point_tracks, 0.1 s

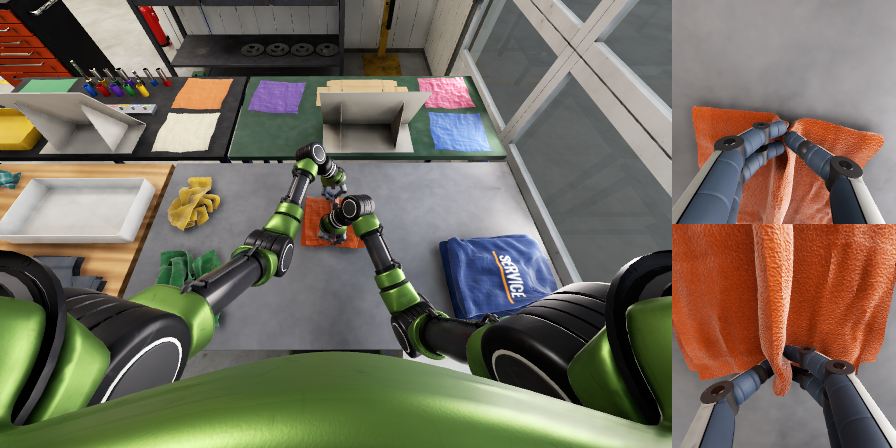R -9 57 870, 0 47 88, 100 0 0, 0, tips 0 -12 145, 12 6 146, -12 5 147. L -10 -113 947, 0 46 89, 100 -1 1, 0, tips 0 9 145, 12 -6 147, -12 -6 146. Base. Head 0 62. Camera 1627, 0 -47 -88
0: (332.3, 223.3, 0.764)
1: (329.9, 238.4, 0.870)
2: (335.4, 238.4, 0.870)
3: (0.000, -0.012, 0.145)
4: (0.012, 0.006, 0.146)
5: (-0.012, 0.005, 0.147)
10: (332.3, 175.8, 0.840)
11: (335.0, 194.9, 0.947)
12: (330.0, 194.9, 0.946)
13: (0.000, 0.009, 0.145)
14: (0.012, -0.006, 0.147)
15: (-0.012, -0.006, 0.146)
base: (0.000, 0.000, 0.000)
head: (-0.001, 1.083)

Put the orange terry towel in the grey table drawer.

0: (332.2, 223.7, 0.767)
1: (329.9, 238.7, 0.873)
2: (335.3, 238.7, 0.873)
3: (0.000, 0.012, 0.132)
4: (0.012, -0.013, 0.137)
5: (-0.012, -0.014, 0.136)
10: (332.3, 176.6, 0.844)
11: (335.0, 195.4, 0.951)
12: (330.0, 195.5, 0.951)
13: (0.000, -0.016, 0.130)
14: (0.012, 0.016, 0.135)
15: (-0.012, 0.012, 0.136)
head: (0.002, 1.083)
